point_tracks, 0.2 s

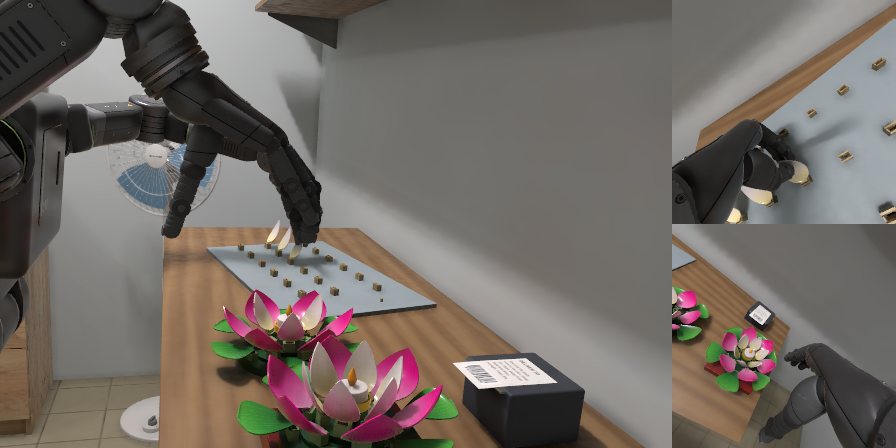R -89 2 564, -6 98 20, 97 1 26, 96, tips 15 -12 123, 21 106 124, 4 106 125, -13 107 122, -28 104 102. L -84 40 1518, -18 97 14, -88 -10 -47, 0, tips 15 -38 124, 24 -53 126, 6 -53 126, -10 -41 66, -22 -39 59. Base. Camera 425, 6 -98 -21
0: (242.4, 90.8, 0.539)
1: (172.3, 224.1, 0.549)
2: (300.1, 225.3, 0.579)
3: (0.015, -0.012, 0.123)
4: (0.021, 0.106, 0.124)
5: (0.004, 0.106, 0.125)
6: (-0.013, 0.107, 0.122)
7: (-0.028, 0.104, 0.102)
10: (309.4, 191.4, 1.501)
11: (297.2, 238.9, 1.513)
12: (304.6, 239.6, 1.522)
13: (0.015, -0.038, 0.124)
14: (0.024, -0.053, 0.126)
15: (0.006, -0.053, 0.126)
16: (-0.010, -0.041, 0.066)
17: (-0.022, -0.039, 0.059)
base: (0.000, 0.000, 0.000)

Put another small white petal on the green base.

0: (242.7, 90.8, 0.539)
1: (172.4, 224.0, 0.549)
2: (300.2, 225.3, 0.579)
10: (309.5, 191.1, 1.501)
11: (297.2, 238.6, 1.513)
12: (304.7, 239.3, 1.522)
13: (0.015, -0.041, 0.124)
14: (0.024, -0.051, 0.126)
15: (0.006, -0.051, 0.126)
17: (-0.021, -0.039, 0.059)
